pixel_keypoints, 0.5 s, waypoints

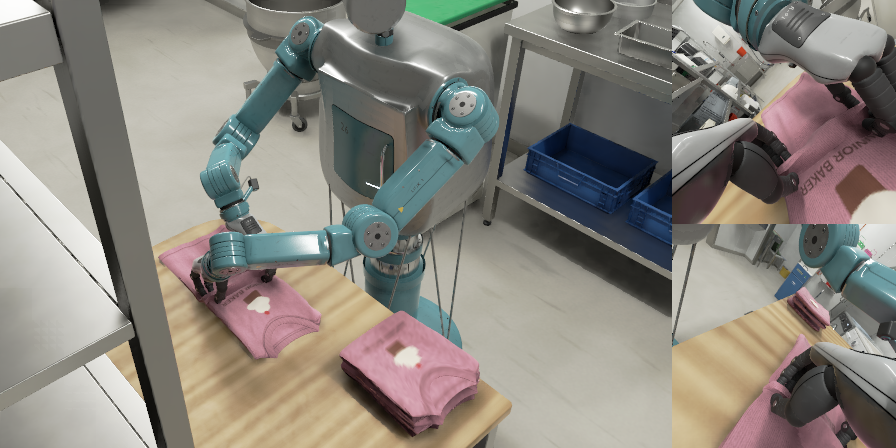R -164 102 1532, 0 79 62, 67 46 -59, 13, tips 17 38 120, 20 63 123, 4 68 123. L -260 152 1467, -1 78 62, 67 47 -58, 19, tips 16 -34 122, 21 -67 124, 4 -70 124. Base. Camera 1848, 0 -78 -62

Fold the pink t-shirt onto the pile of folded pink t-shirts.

R422506502420562503431575501t499492503i501502502m500497501 L372545502384616501373600503t499504502i500500501m500503501 B500500500
